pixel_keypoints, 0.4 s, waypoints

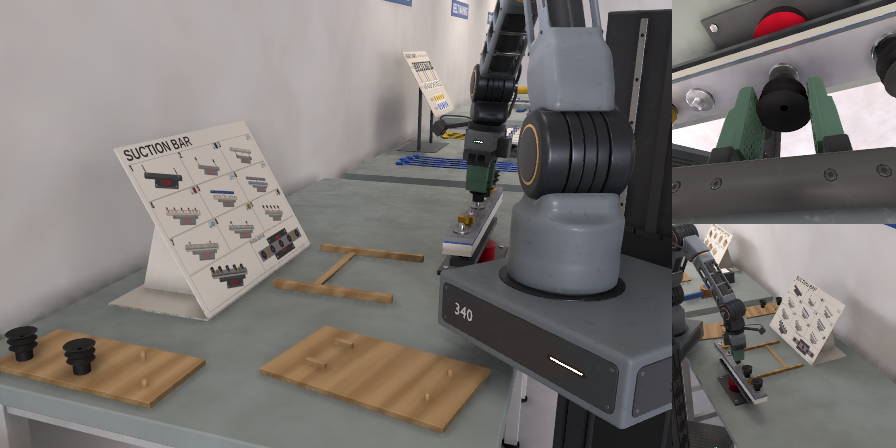R 278 -79 1241, -6 95 29, 46 -23 86, 37. Base. Camera 416, 0 -96 -27

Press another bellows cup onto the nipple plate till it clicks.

R649354502637450506644443499 B500500500
